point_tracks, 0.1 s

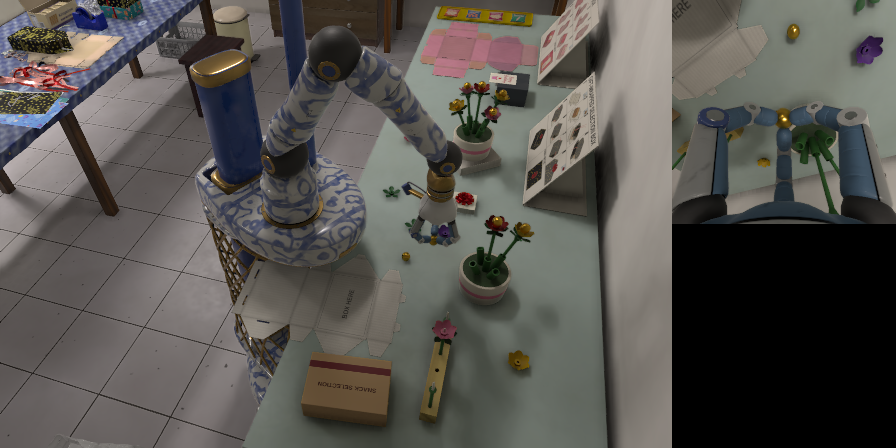R 240 38 1265, 5 70 71, 95 -24 18, 16, tips 0 -17 133, 14 7 133, -13 8 133. Base. Camera 1085, -5 -71 -70
0: (437.6, 202.6, 1.180)
1: (426.2, 240.3, 1.262)
2: (439.7, 236.6, 1.269)
3: (0.000, -0.017, 0.133)
4: (0.014, 0.007, 0.133)
5: (-0.013, 0.008, 0.133)
base: (0.000, 0.000, 0.000)

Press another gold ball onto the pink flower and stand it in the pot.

0: (440.7, 214.7, 1.137)
1: (431.5, 251.7, 1.221)
2: (440.3, 250.5, 1.222)
3: (0.000, -0.002, 0.122)
4: (-0.005, -0.003, 0.117)
5: (0.004, -0.004, 0.117)
